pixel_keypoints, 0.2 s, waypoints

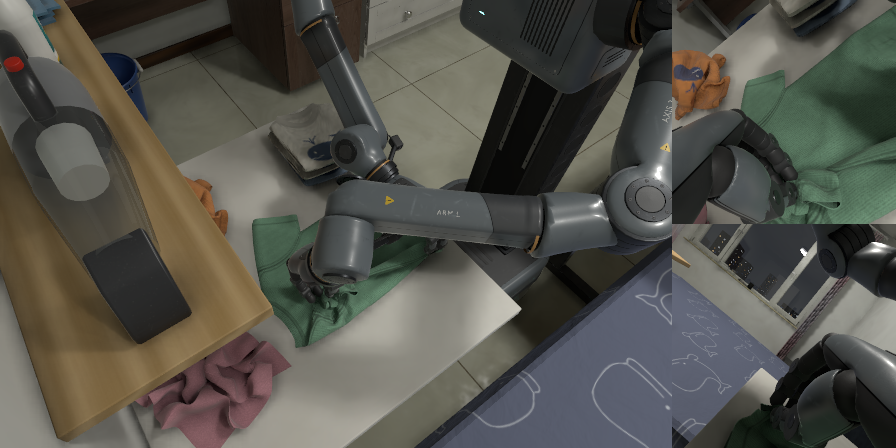R 182 25 858, 38 79 47, 60 18 -78, 0, tips 17 42 121, 24 57 124, 6 57 124, -13 52 121. L -15 111 793, 15 70 70, 63 48 -61, 0, tips 17 -43 121, 24 -58 124, 6 -56 124, -13 -54 121. Base. Camera 1496, 0 -57 -82

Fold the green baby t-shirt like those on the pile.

R578437501593517502602521502t501505498i500494498m500498499r500501500 L479529499494601505486591504t501495498i500505498m500501500r500499500 B500500500
